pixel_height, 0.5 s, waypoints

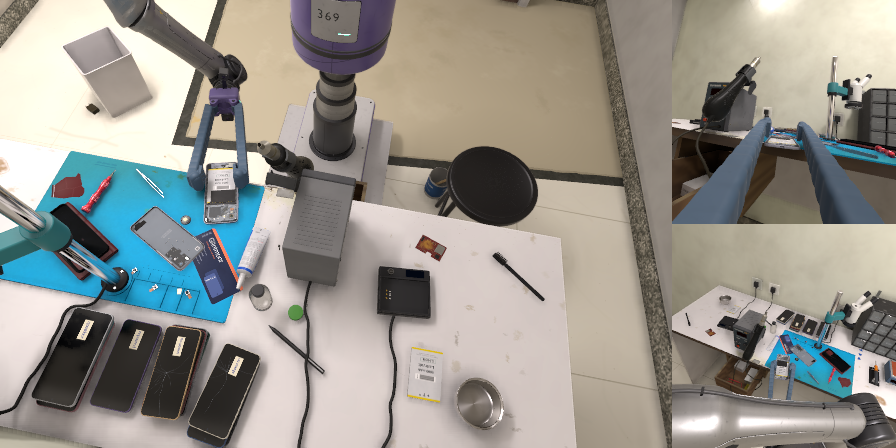R -227 781 495, 10 -19 -98, -99 0 -10, 69. Camera 815, 5 90 44, 100 -5 0

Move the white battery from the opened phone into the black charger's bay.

R219177027500500500500
